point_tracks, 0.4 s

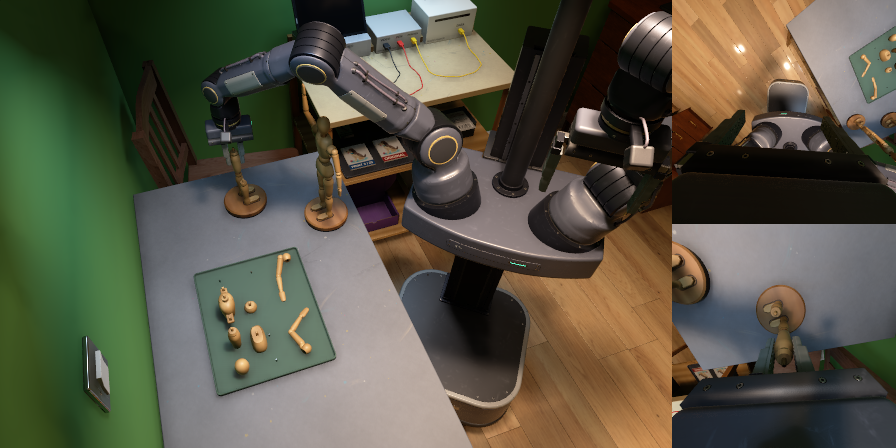R -265 -171 1360, 0 64 76, -98 17 -14, 24. L 360 -45 739, 1 64 77, -94 -27 23, 110. Base. Camera 1088, -1 -64 -77
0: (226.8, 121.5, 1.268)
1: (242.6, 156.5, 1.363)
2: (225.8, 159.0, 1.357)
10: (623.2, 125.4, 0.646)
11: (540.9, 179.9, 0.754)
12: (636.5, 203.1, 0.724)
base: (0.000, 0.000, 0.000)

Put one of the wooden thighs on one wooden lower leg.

0: (227.5, 125.0, 1.277)
1: (238.7, 160.3, 1.370)
2: (231.1, 161.4, 1.367)
10: (623.4, 125.3, 0.646)
11: (541.0, 179.8, 0.754)
12: (636.5, 203.1, 0.724)
